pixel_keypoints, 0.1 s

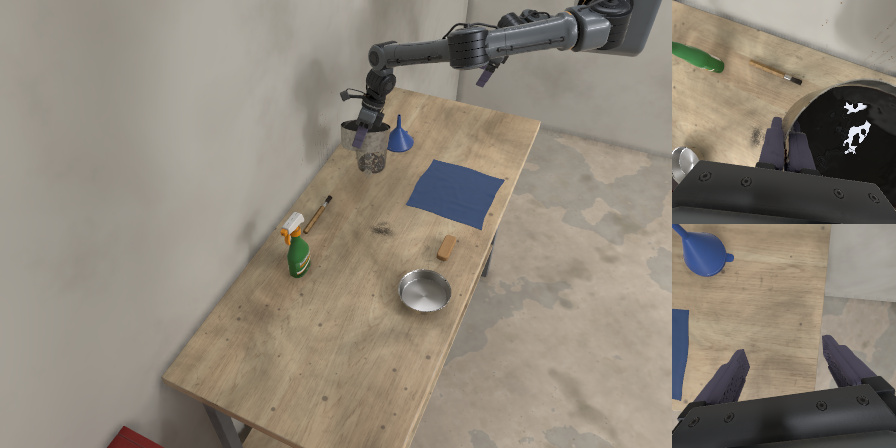R 523 -538 2058, -27 55 79, 20 -77 61, 94. L 68 -253 1783, -30 79 53, 22 -48 85, 9. Base. Camera 1361, -5 -69 -73

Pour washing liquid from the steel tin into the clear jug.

R660236500 L534323499522373497520377501 B500500500
